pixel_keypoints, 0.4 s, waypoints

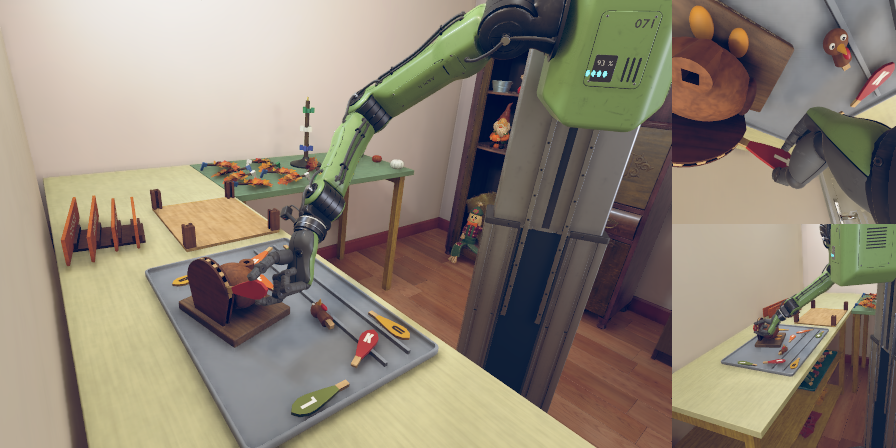R -135 110 668, -65 27 -71, 27 96 12, 16, tips 14 26 124, 14 69 125, 6 46 63, -10 43 56. Base. Camera 495, 6 -93 -37

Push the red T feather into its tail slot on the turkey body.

R465560500414584505417602502t500499500i500501500m500500499r500499501 B500500500
